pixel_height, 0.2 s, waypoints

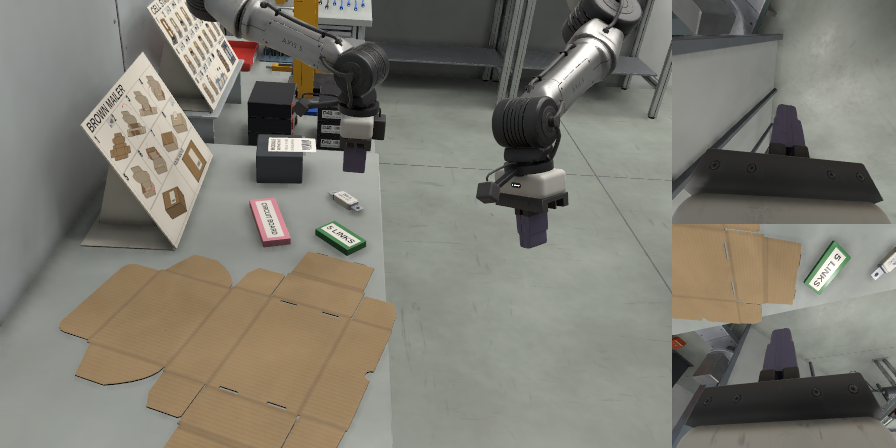R 58 527 1035, 0 100 0, 7 0 100, 0. L 322 526 819, 18 94 -30, -48 35 80, 0. Base. Camera 762, 3 53 85, 100 -5 0

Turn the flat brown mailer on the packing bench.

R353163236500500500501 L531236237500500500501 B518502446
